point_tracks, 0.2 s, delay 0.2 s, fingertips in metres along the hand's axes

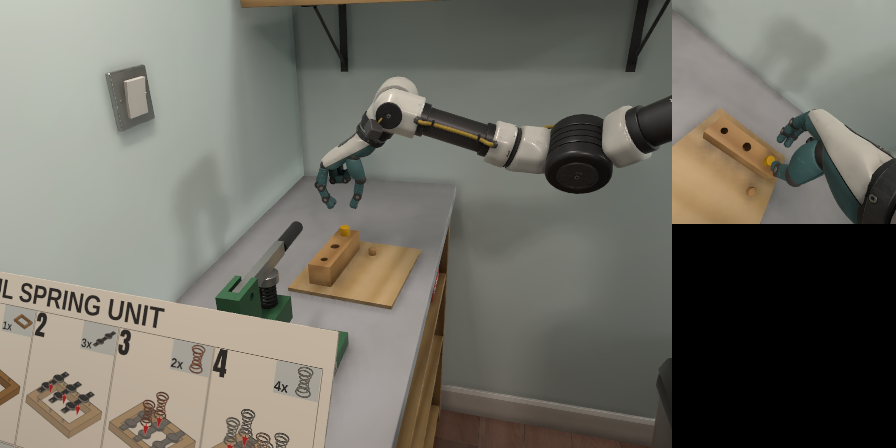R 13 -45 1020, 5 90 42, -96 -8 28, 29, tips 15 25 124, 23 69 125, 7 69 125, -10 40 66, -22 39 60. Base. Camera 518, -4 -91 -42
0: (338.5, 140.7, 0.969)
1: (353.6, 201.1, 1.013)
2: (329.5, 199.4, 1.027)
3 thumb: (0.015, 0.025, 0.124)
4 index: (0.023, 0.069, 0.125)
5 middle: (0.007, 0.069, 0.125)
6 ring: (-0.010, 0.040, 0.066)
7 little: (-0.022, 0.039, 0.060)
base: (0.000, 0.000, 0.000)

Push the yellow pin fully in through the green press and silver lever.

0: (341.1, 149.5, 0.992)
1: (355.5, 208.3, 1.035)
2: (331.8, 206.5, 1.049)
6 ring: (-0.010, 0.040, 0.065)
7 little: (-0.021, 0.039, 0.060)
